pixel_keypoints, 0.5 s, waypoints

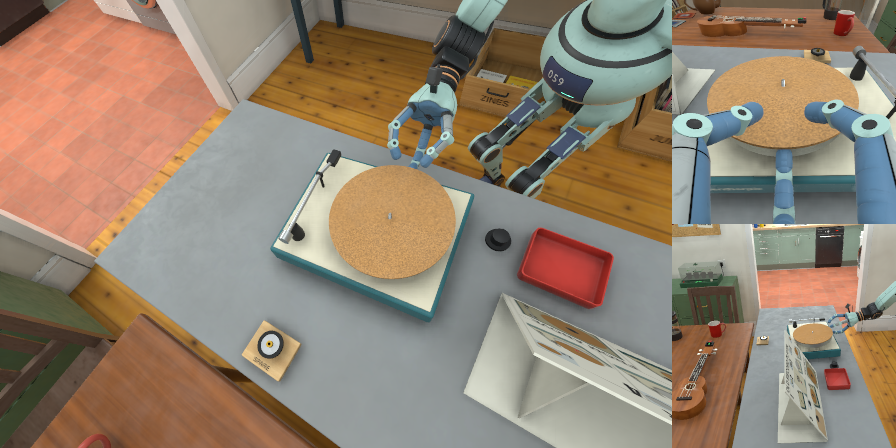R 144 -122 597, -38 92 -8, -63 -19 75, 50, tips 0 -30 146, 26 15 146, -34 20 148. Base. Camera 625, -15 -46 -87

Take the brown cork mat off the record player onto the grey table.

R594327503586406488560406473t500500500i500500500m517490497 B500500500
